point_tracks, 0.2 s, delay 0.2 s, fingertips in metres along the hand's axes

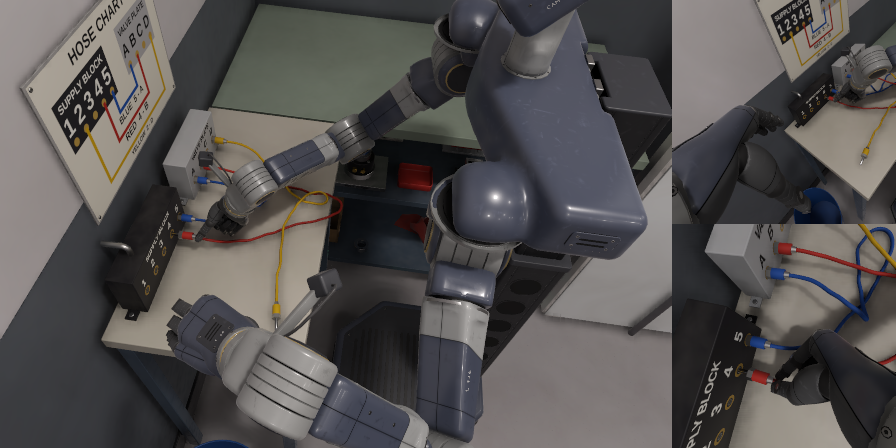R -293 23 1051, -67 69 27, 7 -30 95, 0, tips 16 36 126, 16 53 126, 6 45 62, -10 44 55, -22 42 51. L -136 142 621, -4 37 93, 84 52 -17, 96, tips 15 12 123, 21 -106 124, 4 -106 125, -13 -107 122, -28 -104 102. Base. Camera 909, 5 -61 -79
0: (235.4, 194.9, 1.019)
1: (200.1, 234.8, 1.041)
2: (203.2, 231.9, 1.060)
3 thumb: (0.016, 0.036, 0.126)
4 index: (0.016, 0.053, 0.126)
5 middle: (0.006, 0.045, 0.062)
6 ring: (-0.010, 0.044, 0.055)
7 little: (-0.022, 0.042, 0.051)
10: (212.3, 314.7, 0.509)
11: (266.9, 357.8, 0.611)
12: (195.6, 307.8, 0.631)
13 thumb: (0.015, 0.012, 0.123)
14 index: (0.021, -0.106, 0.124)
15 middle: (0.004, -0.106, 0.125)
16 ring: (-0.013, -0.107, 0.122)
17 little: (-0.028, -0.104, 0.102)
base: (0.000, 0.000, 0.000)

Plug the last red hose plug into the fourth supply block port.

0: (223.3, 194.7, 1.022)
1: (187.3, 233.7, 1.043)
2: (190.6, 230.9, 1.062)
3 thumb: (0.020, 0.075, 0.107)
4 index: (0.024, 0.017, 0.105)
6 ring: (-0.010, 0.043, 0.056)
7 little: (-0.021, 0.041, 0.051)
10: (212.8, 314.6, 0.509)
11: (267.3, 357.7, 0.611)
12: (196.1, 307.7, 0.631)
